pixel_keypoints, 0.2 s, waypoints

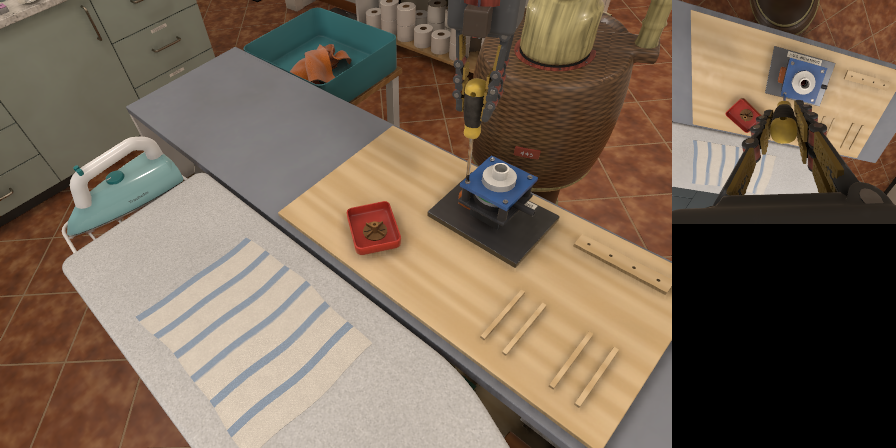R 218 -193 744, 12 65 75, 87 29 -40, 31. Camera 747, -12 -65 -75

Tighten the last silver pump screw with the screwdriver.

R645206497626323478648308518
